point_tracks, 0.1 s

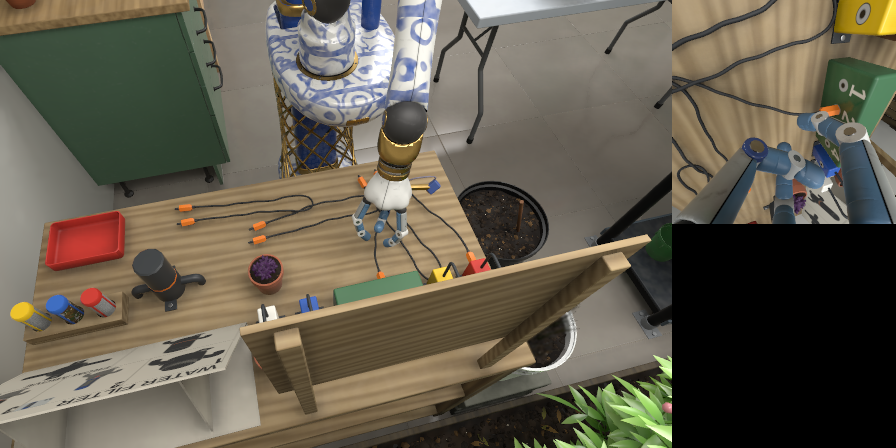R 88 20 851, -10 76 64, -32 59 -74, 36, tips 0 29 103, 21 12 147, -21 12 146. Base. Camera 818, 0 -52 -85
0: (388.8, 184.7, 0.774)
1: (381.2, 224.5, 0.872)
2: (374.5, 241.0, 0.830)
3: (0.000, 0.029, 0.103)
4: (0.021, 0.012, 0.147)
5: (-0.021, 0.012, 0.146)
base: (0.000, 0.000, 0.000)

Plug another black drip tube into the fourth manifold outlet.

0: (394.1, 178.1, 0.786)
1: (383.5, 218.1, 0.884)
2: (371.3, 231.1, 0.844)
3: (0.000, 0.029, 0.102)
4: (0.022, 0.012, 0.146)
